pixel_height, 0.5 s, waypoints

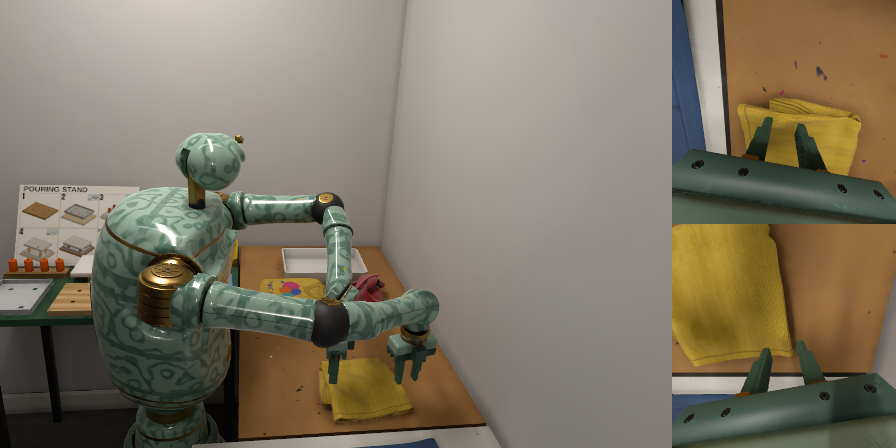R 229 793 1113, -2 100 10, 93 -2 38, 35. L 46 798 1114, -2 100 -6, -5 6 100, 32. Base. Camera 878, 2 34 94, 100 -7 0

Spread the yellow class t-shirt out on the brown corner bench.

R409379084505566509500 L335379076503496501500 B500500500
